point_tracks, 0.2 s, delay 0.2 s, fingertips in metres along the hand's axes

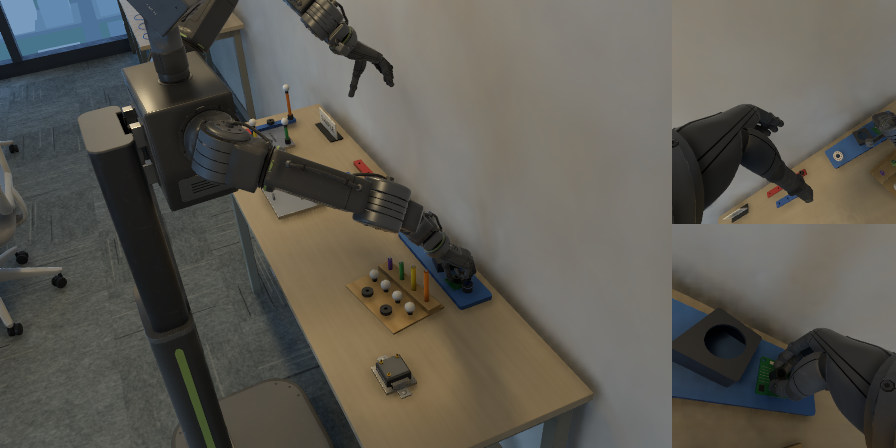R 301 132 1571, 9 81 58, 100 -9 -3, 15, tips 13 24 105, 20 51 106, 5 52 105, -8 34 56, -18 32 50. L 80 -310 1440, 9 81 58, -90 32 -29, 81, tips 13 10 103, 18 -89 104, 3 -90 105, -11 -90 102, -24 -88 86. Base. Camera 1079, -9 -81 -58
0: (457.7, 237.8, 1.501)
1: (449.6, 276.9, 1.571)
2: (463.7, 275.7, 1.570)
3 thumb: (0.013, 0.024, 0.105)
4 index: (0.020, 0.051, 0.106)
5 middle: (0.005, 0.052, 0.105)
6 ring: (-0.008, 0.034, 0.056)
7 little: (-0.018, 0.032, 0.050)
10: (366.8, 34.7, 1.369)
11: (350.3, 92.2, 1.425)
12: (389.6, 81.0, 1.454)
13 thumb: (0.013, 0.010, 0.103)
14 index: (0.018, -0.089, 0.104)
15 middle: (0.003, -0.090, 0.105)
16 ring: (-0.011, -0.090, 0.102)
17 little: (-0.024, -0.088, 0.086)
base: (0.000, 0.000, 0.000)

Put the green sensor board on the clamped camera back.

0: (457.7, 237.9, 1.501)
1: (450.3, 276.9, 1.571)
2: (463.0, 275.8, 1.570)
3 thumb: (0.013, 0.025, 0.104)
4 index: (0.020, 0.050, 0.105)
5 middle: (0.005, 0.046, 0.105)
7 little: (-0.017, 0.032, 0.050)
10: (366.8, 34.7, 1.370)
11: (350.3, 92.2, 1.425)
12: (389.6, 81.0, 1.454)
